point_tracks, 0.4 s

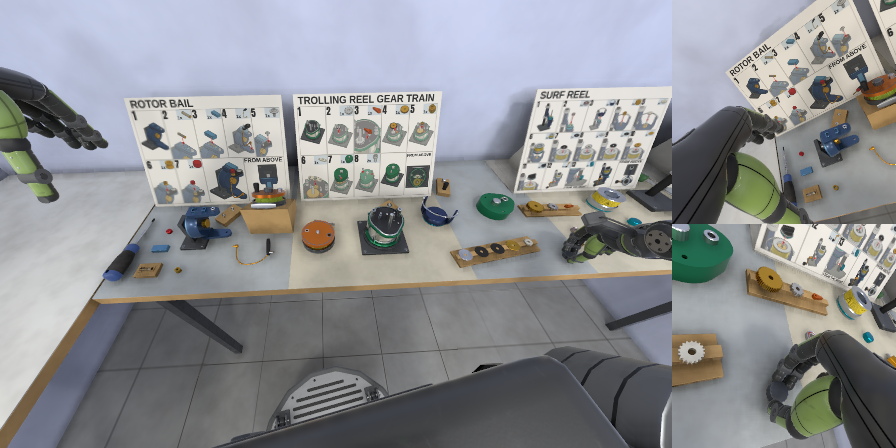R 600 78 569, -1 66 75, 50 -65 57, 18, tips 15 31 124, 24 64 125, 6 64 125, -10 40 63, -21 39 57. L -341 -79 290, 0 66 75, 22 73 -64, 96, tips 15 12 123, 21 -106 124, 4 -106 125, -13 -107 122, -28 -104 102. Base. Camera 496, 0 -66 -75
0: (616.0, 222.6, 0.479)
1: (571.8, 259.1, 0.559)
2: (570.3, 248.3, 0.580)
3: (0.015, 0.031, 0.124)
4: (0.024, 0.064, 0.125)
5: (0.006, 0.064, 0.125)
6: (-0.010, 0.040, 0.063)
7: (-0.021, 0.039, 0.057)
10: (-47.0, 46.0, 0.200)
11: (44.5, 190.7, 0.253)
12: (93.0, 139.8, 0.328)
13: (0.015, 0.012, 0.123)
14: (0.021, -0.106, 0.124)
15: (0.004, -0.106, 0.125)
16: (-0.013, -0.107, 0.122)
17: (-0.028, -0.104, 0.102)
base: (0.000, 0.000, 0.000)

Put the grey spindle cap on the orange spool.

0: (629.5, 210.8, 0.452)
1: (580.9, 248.8, 0.536)
2: (579.2, 241.9, 0.550)
3: (0.016, 0.039, 0.122)
4: (0.023, 0.059, 0.124)
5: (0.006, 0.059, 0.123)
6: (-0.010, 0.040, 0.059)
7: (-0.021, 0.040, 0.053)
10: (-46.7, 46.1, 0.200)
11: (44.6, 190.7, 0.253)
12: (93.2, 139.9, 0.328)
